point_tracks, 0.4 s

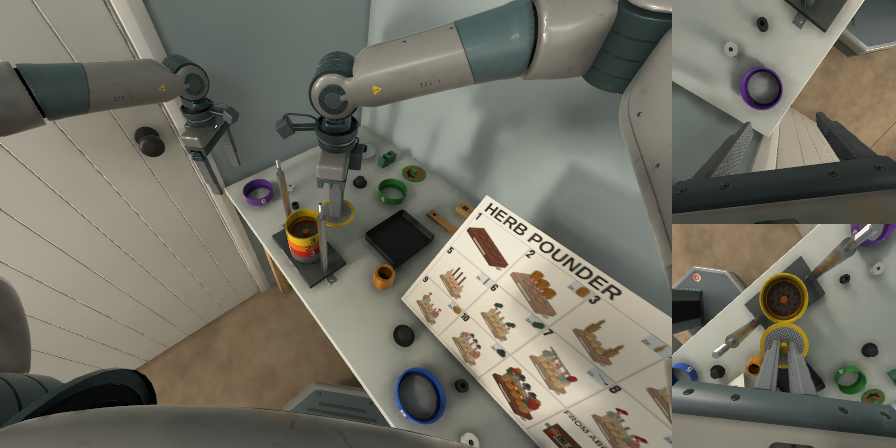R 2 -36 587, 0 61 79, 16 -78 61, 14. L -301 -134 746, 0 61 79, -18 78 -60, 106. Base. Head 8 52. Camera 622, 0 -61 -79
0: (335.8, 162.9, 0.492)
1: (334.6, 212.5, 0.577)
2: (337.1, 200.9, 0.597)
10: (209.6, 136.9, 0.651)
11: (215.4, 190.6, 0.709)
12: (234.9, 159.9, 0.784)
base: (0.000, 0.000, 0.000)
head: (0.141, 0.908)

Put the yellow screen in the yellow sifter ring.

0: (294.0, 164.8, 0.495)
1: (299.1, 212.8, 0.581)
2: (302.6, 202.9, 0.599)
